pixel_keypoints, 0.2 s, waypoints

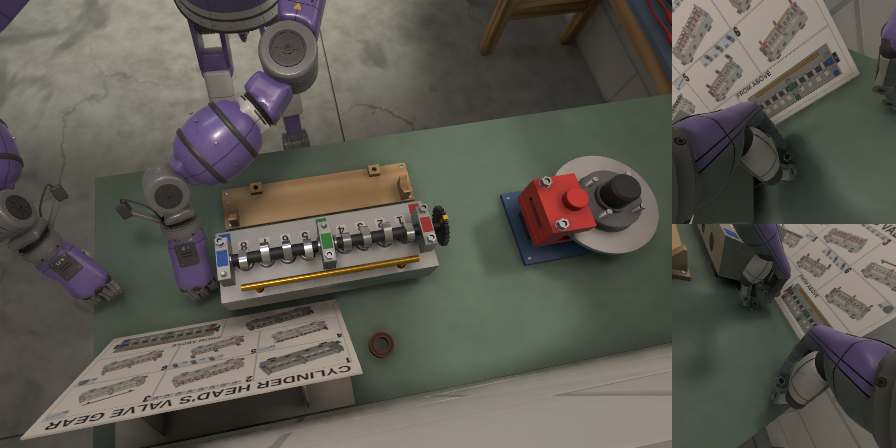R -432 113 854, -2 36 93, 76 62 -22, 15, tips 15 26 125, 15 67 125, 6 43 74, -10 40 66. L -264 111 862, -2 36 93, -27 -90 34, 14, tips 15 -26 124, 15 -68 125, 6 -43 74, -10 -40 66. Base. Camera 868, 3 -36 -93

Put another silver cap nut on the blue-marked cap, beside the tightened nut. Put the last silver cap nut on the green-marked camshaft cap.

R244561505271579504281594505t500502500i500500500m500500499r500500500 L345558501362569502365598500t500500500i500500500m500499500r500499499 B500500500
